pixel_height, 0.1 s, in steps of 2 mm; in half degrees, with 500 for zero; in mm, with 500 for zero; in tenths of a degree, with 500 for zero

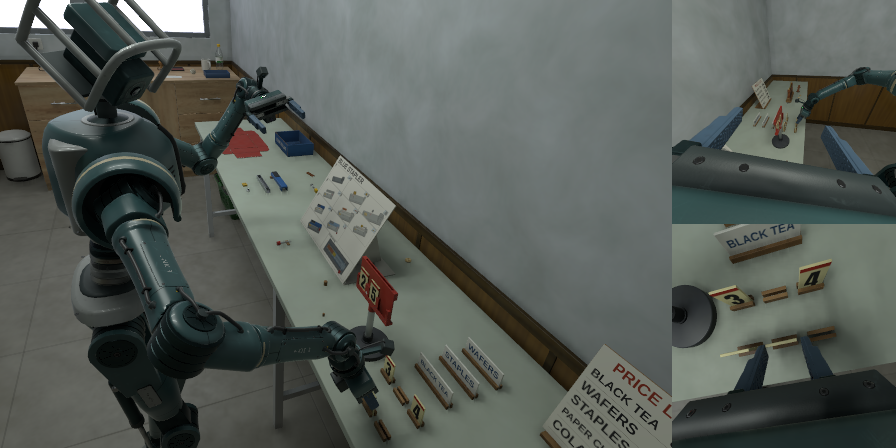R 126 780 625, 40 90 18, 40 0 -92, 47. L -120 346 1146, 57 18 -80, -82 25 -52, 110. Base. Camera 1658, 4 50 87, 100 -7 0

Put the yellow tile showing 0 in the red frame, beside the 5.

R366392439500500500497 L282120656 B500500500
